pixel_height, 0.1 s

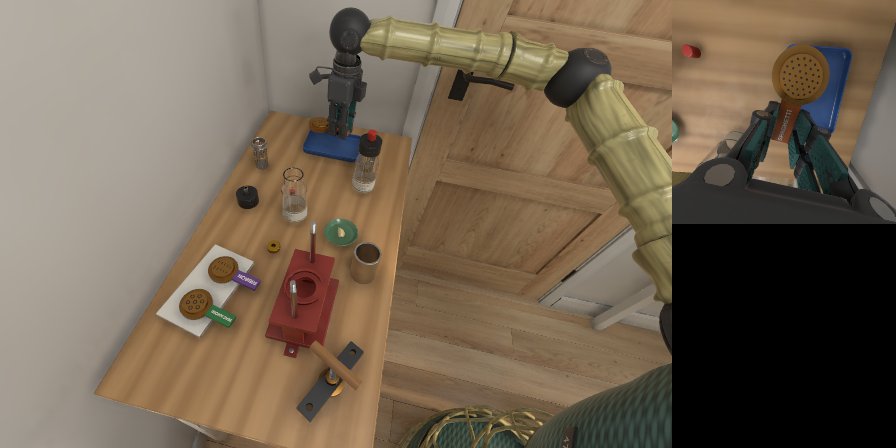R 49 521 737, -1 100 -1, 43 2 90, 24. Camera 628, 5 78 62, 100 -7 0

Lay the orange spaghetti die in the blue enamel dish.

R342126085501501500476
